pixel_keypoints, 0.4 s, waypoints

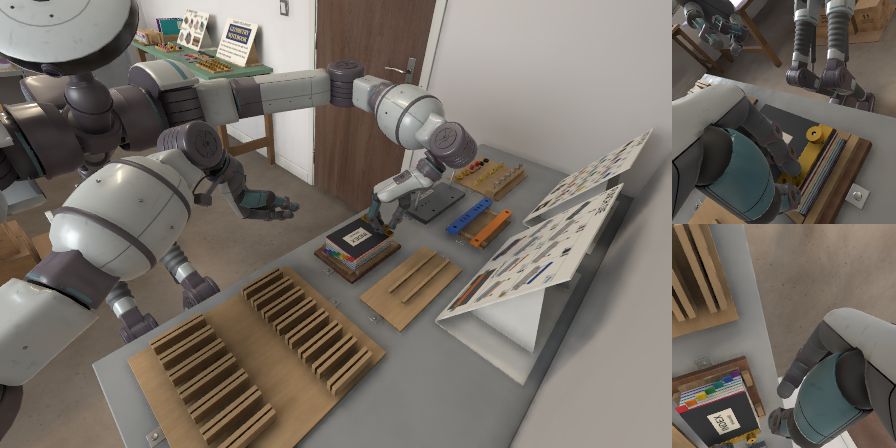R -111 -33 745, 90 19 39, -43 38 82, 4, tips 21 41 153, 24 76 154, 9 54 93. L 131 0 837, -5 80 60, 98 -8 19, 9, tips 22 -41 153, 34 -68 155, 9 -71 155. Base. Camera 584, 6 -78 -62

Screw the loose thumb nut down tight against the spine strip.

R399461500453475500450481500t500500500i500500500m500500500 L557440495553500492546498502t500489497i498506498m500505498 B500500500
